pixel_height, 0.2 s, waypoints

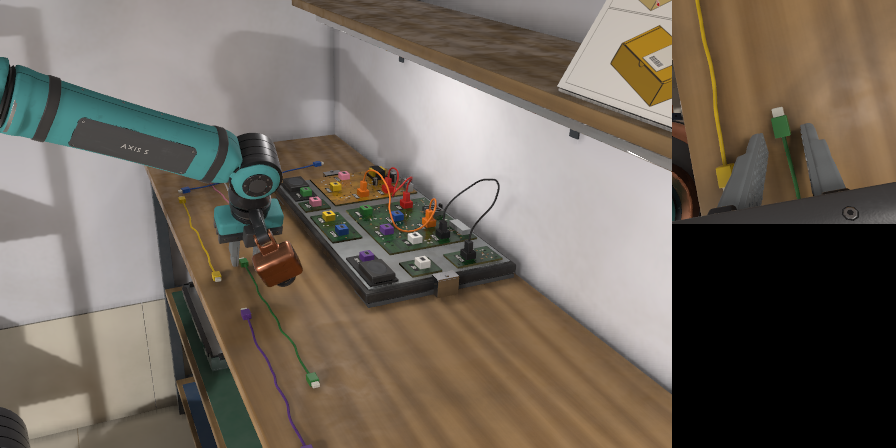R -168 592 1164, -15 91 38, 94 1 35, 30. Base. Camera 616, 0 41 91, 100 1 0

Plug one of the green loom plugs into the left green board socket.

R245259017500500500500 B500500500
